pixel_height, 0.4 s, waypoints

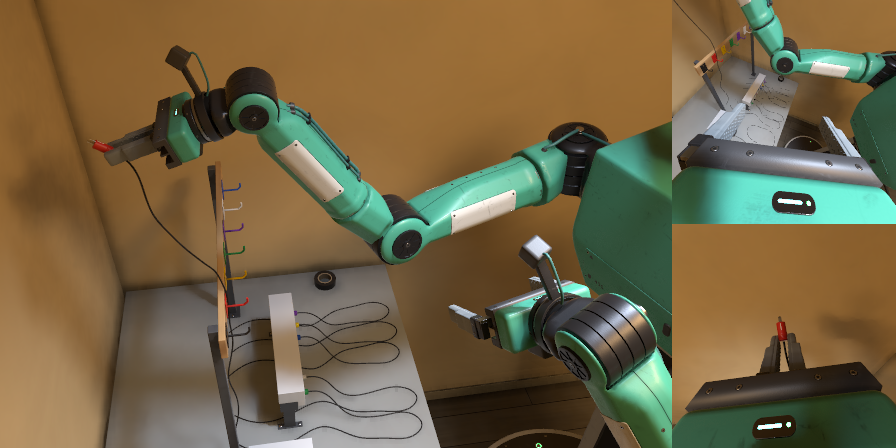R -310 511 763, -94 33 -12, -13 -2 99, 12. L 210 616 577, -26 56 78, 93 -6 36, 110. Camera 1329, 0 64 76, 100 0 0

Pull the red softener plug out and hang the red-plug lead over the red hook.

R162231670503500477488 L498299714500500500500
